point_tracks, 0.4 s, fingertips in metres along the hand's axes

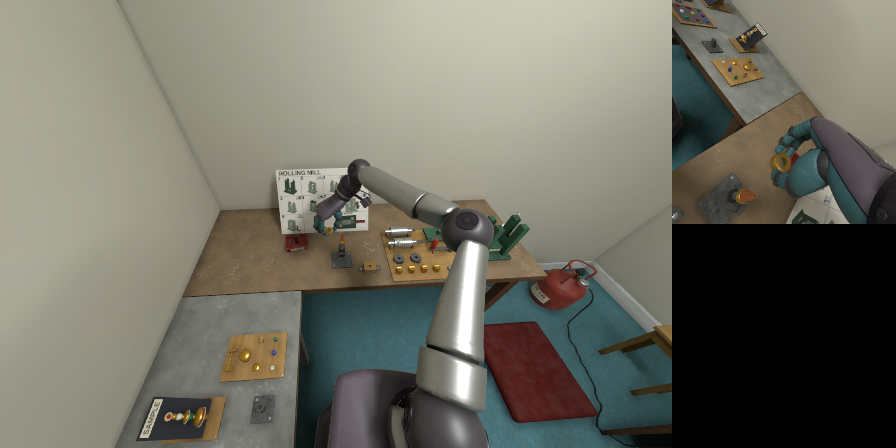R -24 22 809, 0 69 72, -92 29 -28, 21, tips 15 29 124, 24 64 125, 6 67 125, -10 42 57, -22 41 52. Base. Camera 1611, 0 -70 -71
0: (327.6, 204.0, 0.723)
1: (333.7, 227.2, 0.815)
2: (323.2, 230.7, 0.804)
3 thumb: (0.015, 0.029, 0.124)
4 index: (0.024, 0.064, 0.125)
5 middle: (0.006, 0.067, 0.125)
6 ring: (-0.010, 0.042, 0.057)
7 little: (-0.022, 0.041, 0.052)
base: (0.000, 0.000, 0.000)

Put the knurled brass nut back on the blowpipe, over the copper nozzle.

0: (342.7, 196.8, 0.717)
1: (343.8, 220.9, 0.811)
2: (339.6, 225.2, 0.795)
3 thumb: (0.016, 0.041, 0.121)
4 index: (0.023, 0.058, 0.124)
5 middle: (0.006, 0.061, 0.123)
6 ring: (-0.010, 0.042, 0.056)
7 little: (-0.021, 0.041, 0.052)
